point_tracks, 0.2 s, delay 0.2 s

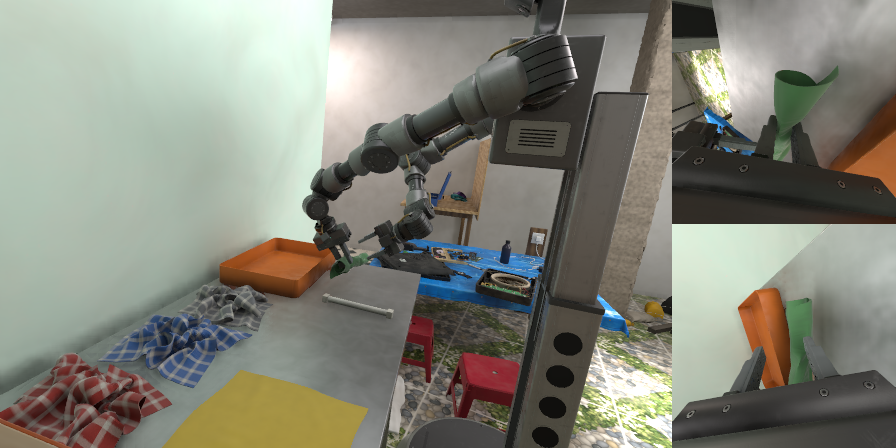R 106 87 1262, -76 41 51, 47 88 -1, 54. L 32 120 1175, 46 83 33, -86 32 39, 20. Base. Camera 452, 8 -97 -21
0: (394.3, 234.3, 1.201)
1: (360.4, 238.5, 1.262)
2: (370.3, 257.0, 1.262)
10: (327.7, 229.6, 1.136)
11: (339.5, 261.5, 1.183)
12: (350.2, 258.0, 1.167)
base: (0.000, 0.000, 0.000)

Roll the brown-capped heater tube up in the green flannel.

0: (395.1, 234.5, 1.201)
1: (361.2, 238.6, 1.262)
2: (371.1, 257.2, 1.261)
10: (328.4, 230.0, 1.135)
11: (340.6, 261.7, 1.181)
12: (350.5, 258.5, 1.167)
